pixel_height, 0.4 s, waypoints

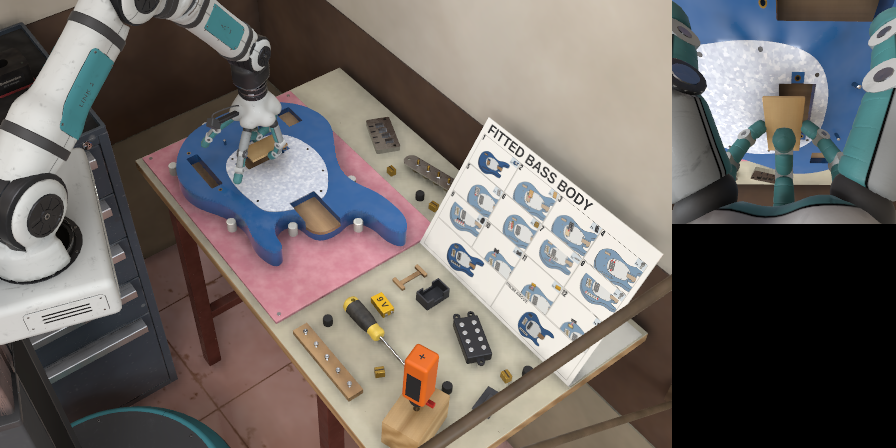R -187 1267 1372, 1 100 0, 31 0 95, 99, tips 0 -120 127, 110 -35 131, 18 24 147, 13 -17 96, -29 -10 147. Base. Camera 1354, -1 74 67, 100 2 0

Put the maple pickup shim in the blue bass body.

R253145076500500500485t500500500i502499498m493495497r500500500l507505497
